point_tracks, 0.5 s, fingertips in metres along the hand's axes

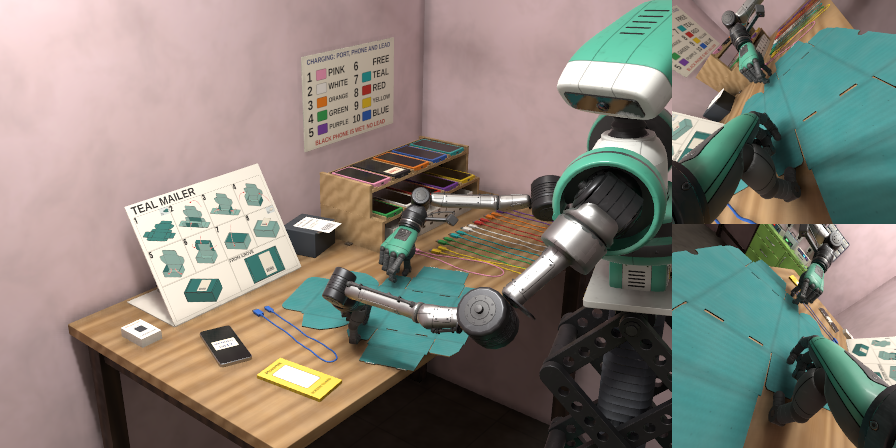R 161 146 2058, -12 95 29, -49 20 -85, 29, tips 16 16 107, 16 76 108, 6 43 74, -10 40 66, -22 39 60. L 56 247 1817, 1 86 51, -32 48 -81, 29, tips 18 -15 108, 16 -76 108, 6 -43 74, -10 -40 66, -21 -39 60. Base. Camera 921, -2 -93 -38
0: (404.2, 235.8, 2.023)
1: (401.5, 277.5, 2.079)
2: (393.5, 282.3, 2.037)
3 thumb: (0.016, 0.016, 0.107)
4 index: (0.016, 0.076, 0.108)
5 middle: (0.006, 0.043, 0.074)
6 ring: (-0.010, 0.040, 0.066)
7 little: (-0.022, 0.039, 0.060)
10: (360.1, 288.5, 1.756)
11: (356.4, 338.2, 1.797)
12: (362.8, 325.3, 1.837)
13 thumb: (0.018, -0.015, 0.108)
14 index: (0.016, -0.076, 0.108)
15 middle: (0.006, -0.043, 0.074)
16 ring: (-0.010, -0.040, 0.066)
17 little: (-0.021, -0.039, 0.060)
base: (0.000, 0.000, 0.000)

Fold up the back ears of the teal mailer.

0: (403.0, 226.8, 1.999)
1: (399.8, 269.5, 2.052)
2: (392.3, 273.8, 2.013)
3 thumb: (0.016, 0.020, 0.105)
5 middle: (0.006, 0.043, 0.075)
6 ring: (-0.010, 0.040, 0.067)
7 little: (-0.021, 0.039, 0.060)
10: (362.4, 272.9, 1.757)
11: (358.9, 322.3, 1.800)
12: (364.8, 310.6, 1.837)
13 thumb: (0.016, -0.019, 0.106)
15 middle: (0.006, -0.044, 0.075)
16 ring: (-0.010, -0.041, 0.066)
17 little: (-0.021, -0.039, 0.059)
